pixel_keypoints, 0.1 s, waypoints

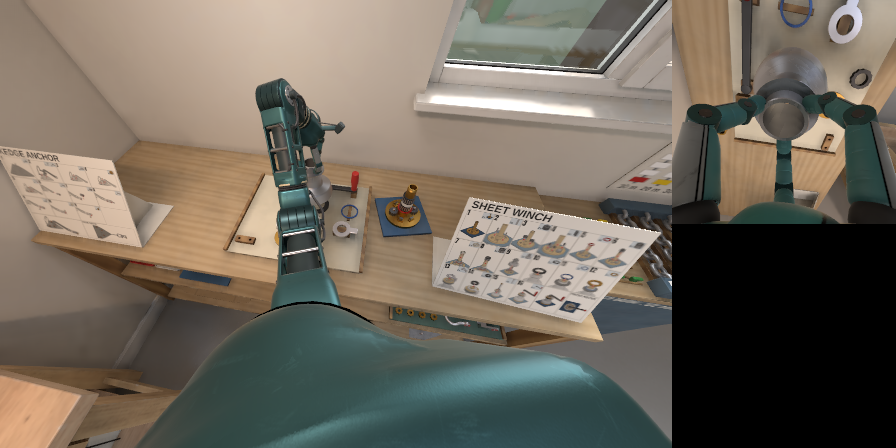R -75 -185 685, 5 53 85, -51 74 -43, 45, tips 0 -30 152, 26 15 152, -28 16 152. Base. Camera 704, 0 -56 -83

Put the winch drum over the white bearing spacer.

R516337432523388432511401451t500538478i456475466m543475468 B500500500
